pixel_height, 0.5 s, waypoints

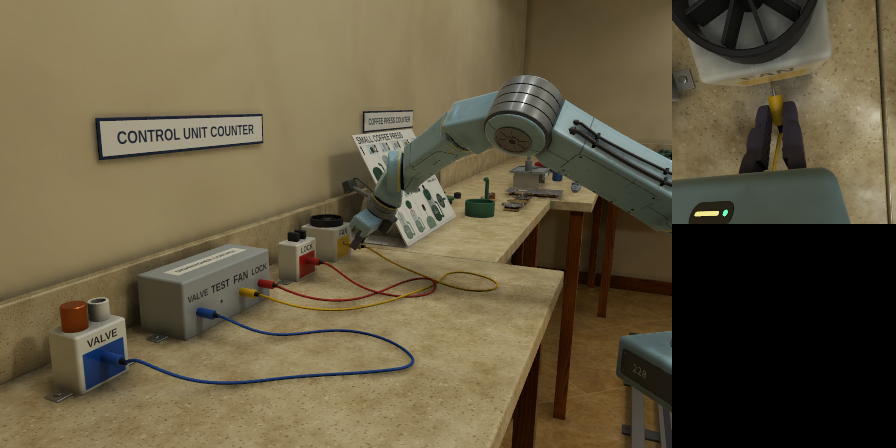R 50 293 1202, -45 83 32, 46 -9 88, 12. Camera 336, 0 21 98, 100 0 0

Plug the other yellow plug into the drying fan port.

R350239044501500502488
